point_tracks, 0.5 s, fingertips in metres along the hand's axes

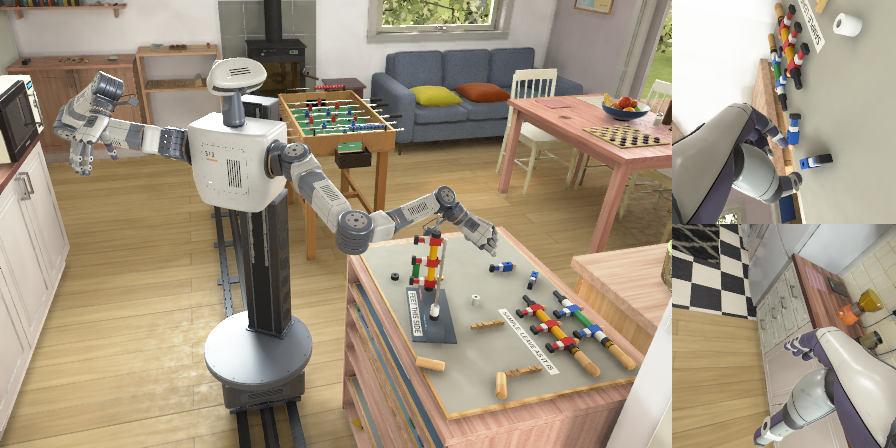R -684 -175 1453, -2 87 49, -33 46 -82, 96, tips 15 -12 123, 21 106 124, 4 106 125, -13 107 122, -28 104 102. L 471 82 1562, 56 53 64, -52 -38 76, 21, tips 15 -22 124, 15 -71 125, 7 -44 74, -10 -40 66, -21 -39 60. Base. Camera 932, 2 -87 -49
0: (90.1, 122.7, 1.394)
1: (113.2, 155.8, 1.501)
2: (84.5, 170.2, 1.405)
3 thumb: (0.015, -0.012, 0.123)
4 index: (0.021, 0.106, 0.124)
5 middle: (0.004, 0.106, 0.125)
6 ring: (-0.013, 0.107, 0.122)
7 little: (-0.028, 0.104, 0.102)
10: (471.3, 229.3, 1.485)
11: (481.1, 246.5, 1.577)
12: (490.9, 252.0, 1.546)
13 thumb: (0.015, -0.022, 0.124)
14 index: (0.015, -0.071, 0.125)
15 middle: (0.007, -0.044, 0.074)
16 ring: (-0.010, -0.040, 0.066)
17 little: (-0.021, -0.039, 0.060)
base: (0.000, 0.000, 0.000)

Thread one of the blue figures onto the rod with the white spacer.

10: (472.5, 240.9, 1.536)
11: (492.2, 255.0, 1.611)
12: (498.9, 261.8, 1.576)
